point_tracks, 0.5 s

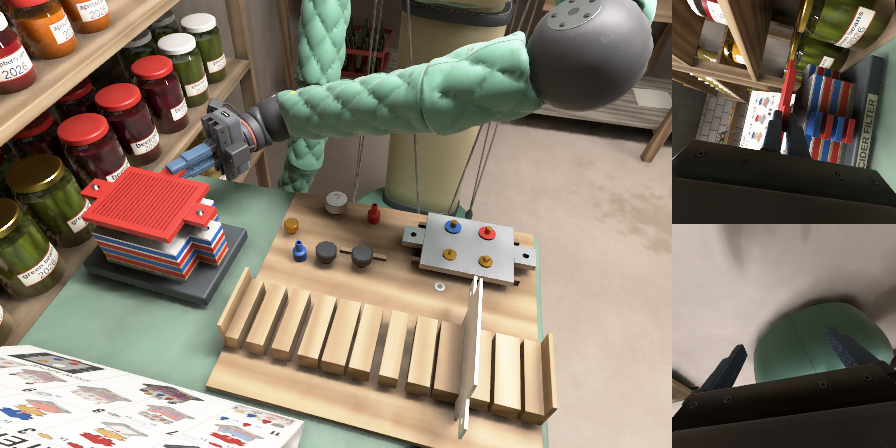R -100 126 1564, 46 43 78, -10 -84 53, 110. L -255 -84 713, -72 52 -46, 1 67 74, 8. Base. Camera 1441, -1 -67 -74
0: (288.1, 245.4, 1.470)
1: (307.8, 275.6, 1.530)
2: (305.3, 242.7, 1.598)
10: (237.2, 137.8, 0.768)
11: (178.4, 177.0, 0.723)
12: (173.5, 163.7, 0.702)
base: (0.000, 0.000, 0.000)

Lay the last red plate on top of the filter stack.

0: (288.2, 245.4, 1.470)
1: (307.7, 275.6, 1.530)
2: (305.3, 242.7, 1.598)
10: (237.8, 141.7, 0.775)
11: (182.5, 186.5, 0.741)
12: (174.6, 167.9, 0.707)
